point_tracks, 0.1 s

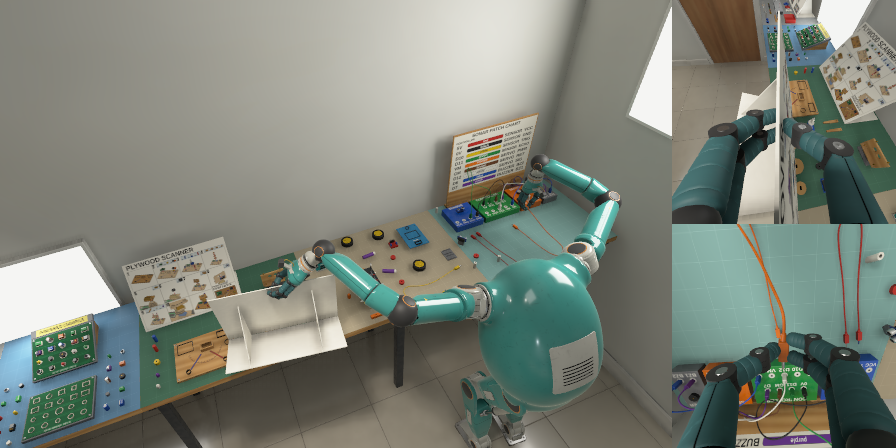R 868 -84 1965, 6 74 67, -94 27 -21, 5, tips 0 -12 145, 12 11 145, -12 10 146. L -209 221 1432, -72 59 36, -16 -65 74, 0, tips 0 5 145, 12 -11 145, -12 -6 145. Base. Camera 2305, -8 -75 -66
0: (532.2, 183.5, 1.885)
1: (528.1, 203.9, 1.968)
2: (523.4, 205.3, 1.963)
3: (0.000, -0.012, 0.145)
4: (0.012, 0.011, 0.145)
5: (-0.012, 0.010, 0.146)
10: (297.2, 269.9, 1.389)
11: (271.9, 287.4, 1.440)
12: (272.2, 292.0, 1.425)
13: (0.000, 0.005, 0.145)
14: (0.012, -0.011, 0.145)
15: (-0.012, -0.006, 0.145)
base: (0.000, 0.000, 0.000)

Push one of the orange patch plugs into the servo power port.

0: (522.7, 189.9, 1.942)
1: (519.2, 210.0, 2.023)
2: (515.6, 211.1, 2.018)
3: (0.000, 0.014, 0.131)
4: (0.012, -0.013, 0.132)
5: (-0.012, -0.011, 0.135)
10: (297.3, 269.8, 1.388)
11: (272.1, 287.2, 1.439)
12: (272.4, 291.9, 1.424)
13: (0.000, -0.021, 0.128)
14: (0.012, 0.010, 0.134)
15: (-0.012, 0.021, 0.128)
